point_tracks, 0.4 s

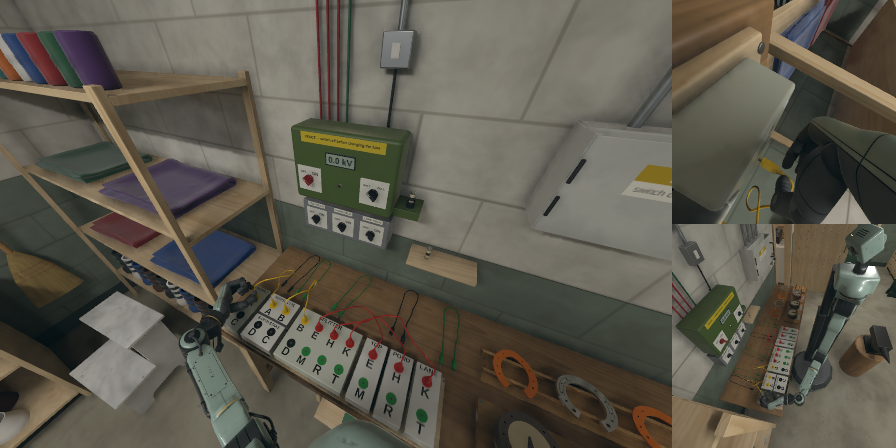R -315 254 879, 77 -24 59, -62 -49 62, 3, tips 22 40 129, 24 72 131, 8 52 88, -13 48 79. Base. Head -62 38. Camera 839, 0 -79 -62
0: (221.9, 301.2, 0.809)
1: (255.8, 289.6, 0.872)
2: (253.5, 285.6, 0.886)
3: (0.022, 0.040, 0.129)
4: (0.024, 0.072, 0.131)
5: (0.008, 0.052, 0.088)
6: (-0.013, 0.048, 0.079)
base: (0.000, 0.000, 0.000)
head: (-1.083, 0.664)

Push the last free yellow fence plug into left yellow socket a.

0: (222.2, 302.0, 0.812)
1: (255.8, 290.1, 0.876)
2: (253.7, 286.7, 0.889)
3: (0.022, 0.047, 0.128)
4: (0.025, 0.063, 0.130)
5: (0.008, 0.053, 0.089)
base: (0.000, 0.000, -0.001)
